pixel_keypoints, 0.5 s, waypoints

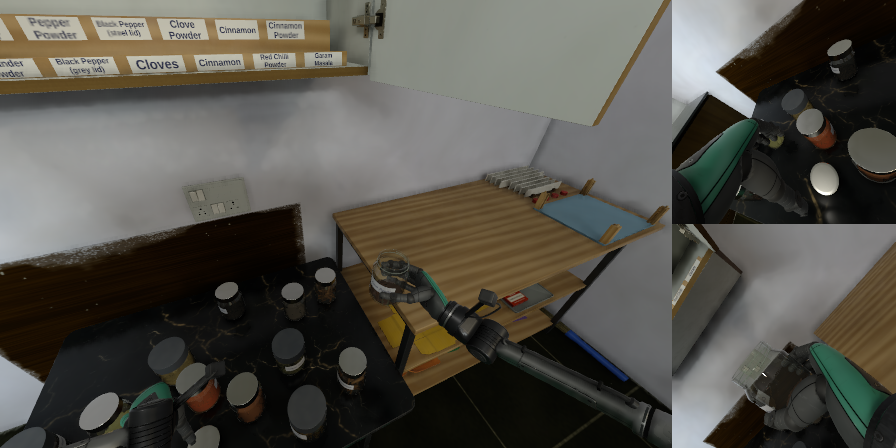R 116 128 590, -98 -10 15, 18 -59 78, 71, tips 15 3 124, 21 89 125, 4 89 125, -12 90 122, -28 92 108. L -324 389 519, -1 80 60, 79 37 -48, 96, tips 15 11 123, 21 -104 124, 4 -104 125, -13 -104 122, -27 -101 104. Base. Head 0 36. Camera 1469, 0 -81 -59

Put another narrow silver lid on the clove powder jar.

R603592499548601509549563489t503547491i500474498m500487498r500493500l499499501 L352802717382854697357800680t500500500m500499500l500498500 B500500500
